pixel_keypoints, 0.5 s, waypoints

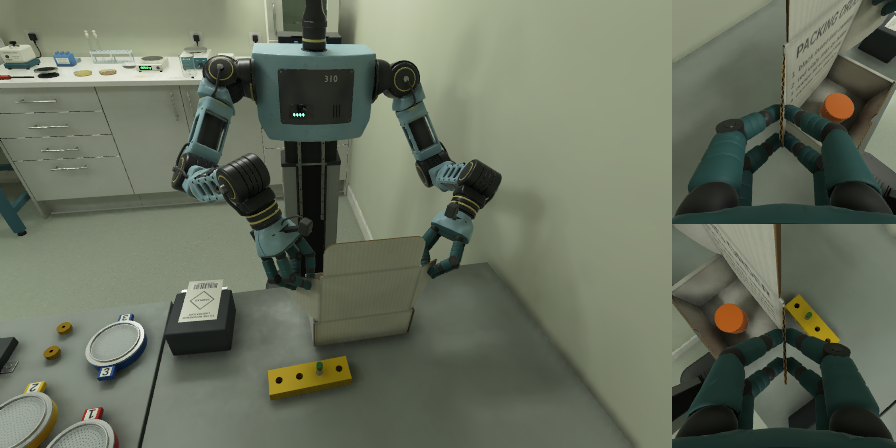R -67 109 651, 40 85 35, -46 52 -72, 0, tips 18 -6 130, 19 6 131, -19 7 131, -19 -5 130. L 198 95 718, -50 86 -7, -77 -40 50, 0, tips 18 5 130, 19 -7 130, -19 -7 131, -19 5 130. Base. Camera 1469, 4 -80 -60

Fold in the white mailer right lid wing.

R466484562482571519472575531t500526482i500461465m500460465r500538467 L573477534569558506579559520t500472481i500539466m500540465r500463466 B500500500
